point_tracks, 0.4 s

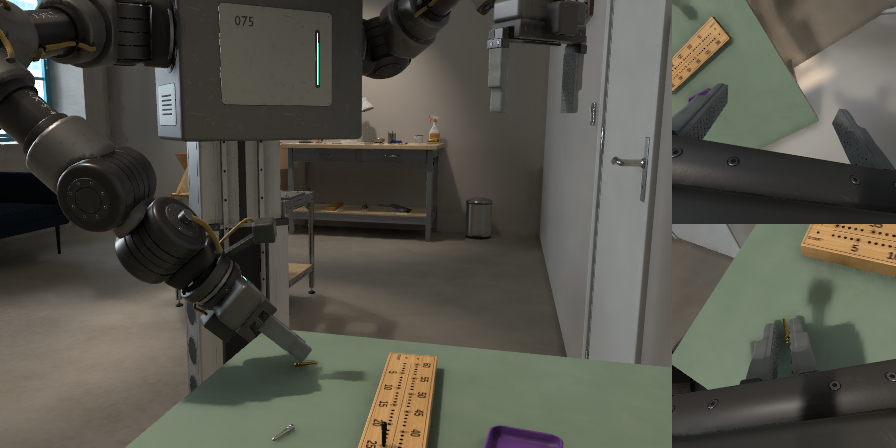R -48 148 743, 68 63 38, 36 16 -92, 13. L 247 -149 757, 0 99 17, 87 -8 48, 110. Camera 296, 0 -99 -17
0: (221.1, 287.0, 0.698)
1: (291.3, 340.6, 0.759)
2: (299.6, 350.0, 0.728)
10: (540.0, 0.6, 0.737)
11: (570.8, 102.9, 0.788)
12: (495.2, 101.3, 0.726)

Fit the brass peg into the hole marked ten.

0: (222.6, 293.9, 0.699)
1: (292.2, 346.5, 0.760)
2: (300.9, 356.0, 0.730)
10: (539.8, 0.5, 0.737)
11: (570.7, 102.8, 0.788)
12: (495.1, 101.3, 0.726)
